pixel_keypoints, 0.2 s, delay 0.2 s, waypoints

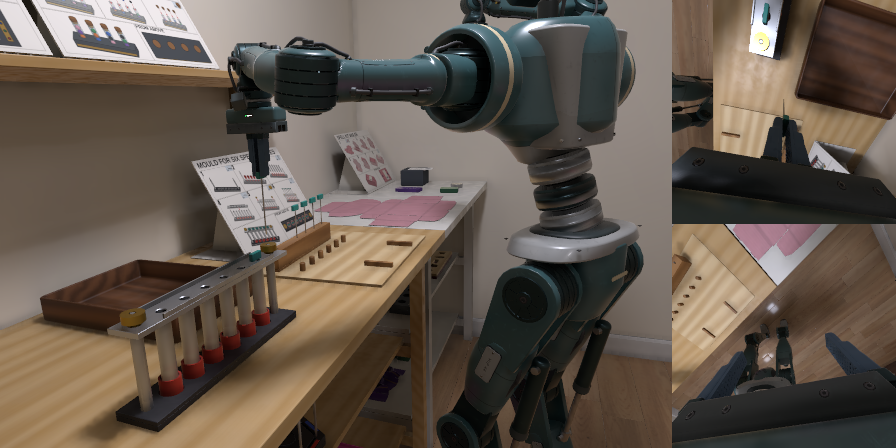R 375 -381 1347, 5 97 23, 80 -18 58, 110. L -150 -107 983, 5 97 23, -92 -5 40, 7. Base. Camera 377, -5 -97 -23

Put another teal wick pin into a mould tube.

R636221500620291500650290500 L405309396407411397416411399 B500500500
